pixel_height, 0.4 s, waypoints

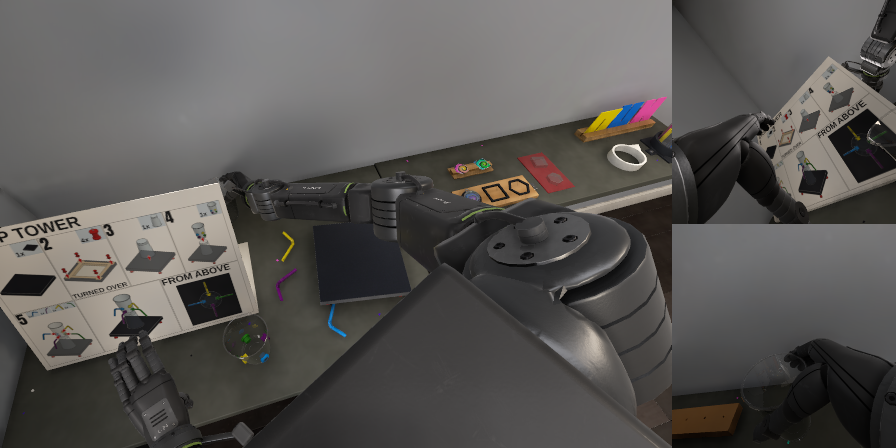R -285 614 529, -82 57 -2, -2 0 100, 81, tips 13 -9 103, 17 88 104, 3 88 105, -10 91 102, -24 87 86. L -271 557 115, -44 67 60, 39 75 -54, 81, tips 13 31 89, 18 -110 90, 3 -111 91, -11 -111 87, -26 -105 71. Base. Head -41 54. Camera 701, 0 81 58, 100 0 0

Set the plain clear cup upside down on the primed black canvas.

R219193087500500500495t500501500i500495501m500491500r500491500l500494503 L165367144501500500500t499500501i500500500m500500500r500500500l500499499 B500500500 E501500
